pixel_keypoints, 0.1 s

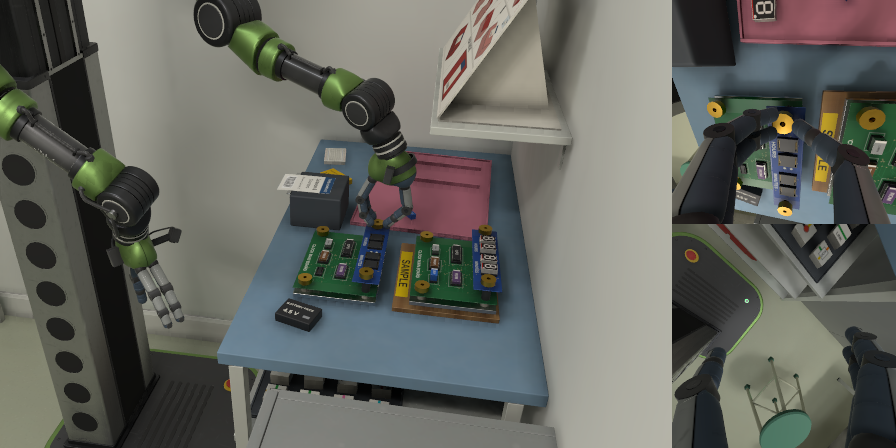R -326 149 1154, 22 91 34, 60 15 -79, 126, tips 0 -75 146, 12 74 147, -12 74 147. L 85 -10 1252, -18 82 54, 94 30 -14, 14, tips 0 17 145, 12 -14 146, -12 -14 146. Base. Camera 1503, 2 -86 -51

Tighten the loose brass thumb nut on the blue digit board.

R299532500306606500336637500i500500500m500500500 L555413498547493500538488500t500492497i500507498m500502499 B500500500
